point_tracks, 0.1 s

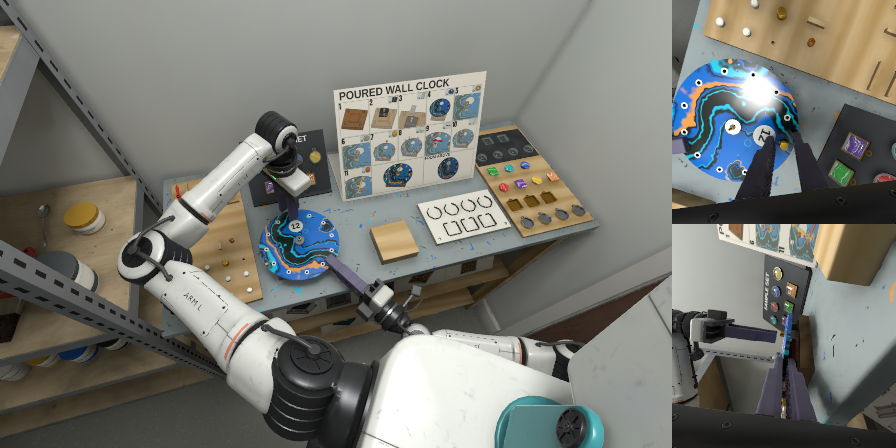R -12 92 769, -72 -61 34, -4 53 85, 6. L -120 -33 802, -4 52 85, -72 -61 34, 27. Base. Camera 744, 4 -53 -85
0: (367.0, 294.4, 0.728)
1: (330.0, 258.5, 0.758)
2: (329.7, 263.0, 0.780)
10: (283.0, 179.6, 0.700)
11: (281.6, 204.5, 0.810)
12: (293.8, 215.4, 0.794)
base: (0.000, 0.000, 0.000)

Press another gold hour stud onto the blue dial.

0: (366.9, 294.4, 0.729)
1: (330.0, 259.0, 0.761)
2: (329.8, 262.5, 0.778)
10: (263.5, 189.1, 0.680)
11: (264.8, 213.4, 0.790)
12: (277.0, 224.7, 0.774)
